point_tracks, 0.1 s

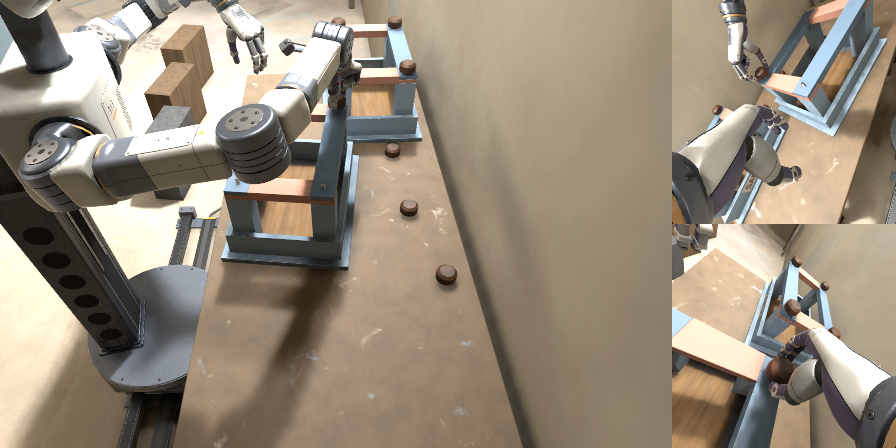R 2 -303 1098, 2 67 74, 20 -73 66, 39, tips 16 20 124, 23 74 126, 6 74 125, -10 43 56, -22 42 51. L -236 -429 1199, 1 68 73, -81 -42 40, 63, tips 15 -8 124, 24 -86 126, 6 -86 126, -10 -40 66, -21 -39 60. Camera 821, -1 -68 -73
0: (335.2, 52.0, 1.009)
1: (333.6, 105.6, 1.079)
2: (338.3, 92.5, 1.117)
3: (0.016, 0.020, 0.124)
4: (0.023, 0.074, 0.126)
5: (0.006, 0.074, 0.125)
6: (-0.010, 0.043, 0.056)
7: (-0.022, 0.042, 0.051)
10: (239.0, 16.5, 1.112)
11: (235.2, 58.0, 1.216)
12: (258.0, 66.7, 1.182)
13: (0.015, -0.008, 0.124)
14: (0.024, -0.086, 0.126)
15: (0.006, -0.086, 0.126)
16: (-0.010, -0.040, 0.066)
17: (-0.021, -0.039, 0.060)

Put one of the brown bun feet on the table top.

0: (335.1, 52.2, 1.011)
1: (334.0, 104.0, 1.085)
2: (337.7, 94.3, 1.114)
3: (0.017, 0.035, 0.121)
4: (0.022, 0.066, 0.125)
5: (0.006, 0.067, 0.123)
10: (239.0, 16.5, 1.112)
11: (235.2, 58.0, 1.216)
12: (258.0, 66.6, 1.182)
14: (0.024, -0.085, 0.126)
15: (0.006, -0.085, 0.126)
17: (-0.022, -0.039, 0.060)
